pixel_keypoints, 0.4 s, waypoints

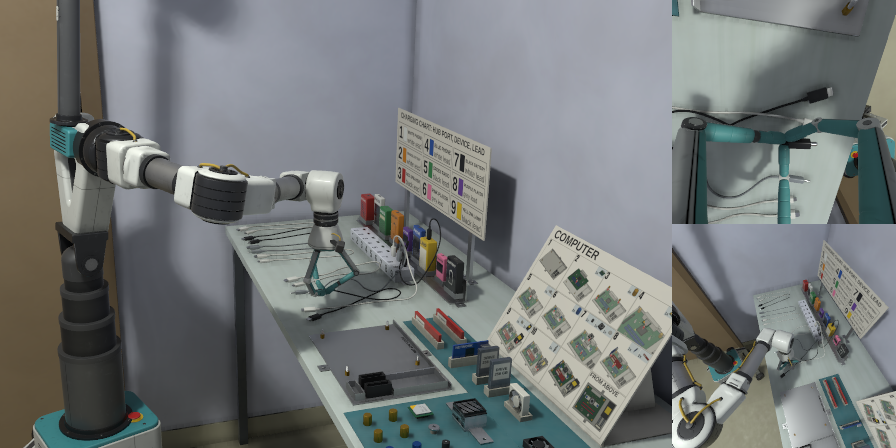R -27 192 1928, -1 95 30, -100 -4 8, 3, tips 0 -3 166, 8 4 166, -10 6 167. Base. Camera 796, 1 -95 -31

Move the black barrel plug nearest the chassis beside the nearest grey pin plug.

R485556525487623524480622525t500503498i496499498m506496497 B500500500
